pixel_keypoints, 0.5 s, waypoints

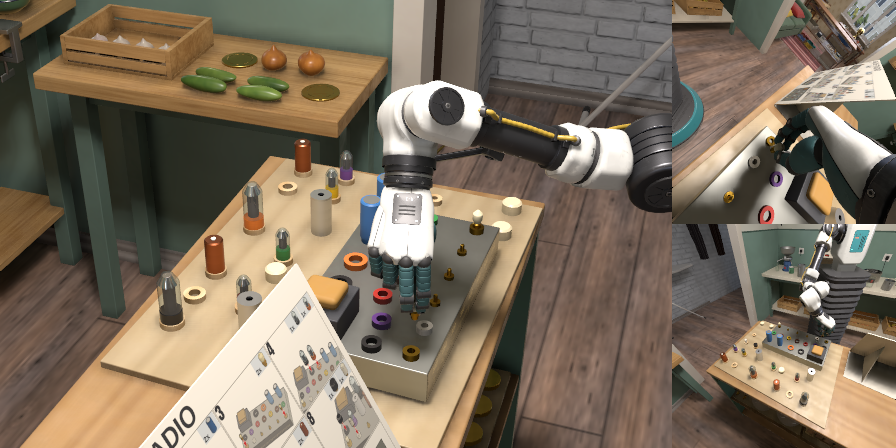R 96 92 1262, 0 84 54, -12 54 -84, 5, tips 14 36 124, 24 58 125, 7 55 125, -10 43 56, -22 42 51. Base. Camera 882, 0 -85 -53

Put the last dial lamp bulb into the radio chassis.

R578481511575596508574610512t502513496i498491497m500496498r500499500l500500500 B498515520
